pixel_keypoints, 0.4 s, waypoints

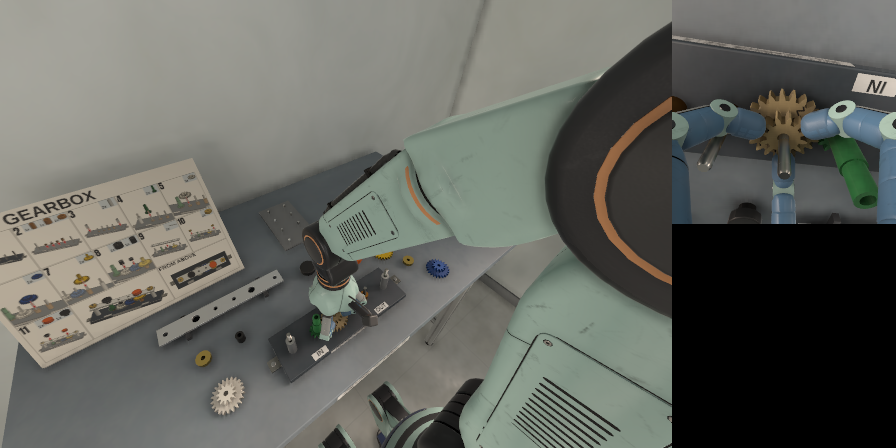R -5 204 565, 0 72 69, -97 17 -18, 29, tips 0 -23 131, 19 11 131, -19 10 131. Base. Camera 569, 0 -72 -69

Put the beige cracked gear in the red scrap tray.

R498553409506605421490609425t500503499i495497497m504498498
